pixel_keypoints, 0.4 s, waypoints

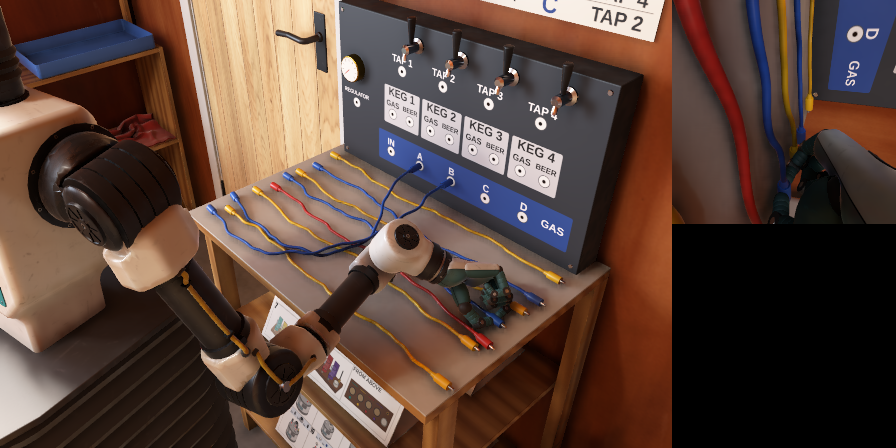R 275 167 1036, 49 85 -16, 80 -38 47, 3, tips 18 33 107, 18 58 108, 7 44 68, -9 40 61, -21 39 55. Base. Camera 754, -4 -81 -58

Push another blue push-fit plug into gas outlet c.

R622524478663614486669606485t501517490i503483490m500500496r499501497l500501498 B500500500
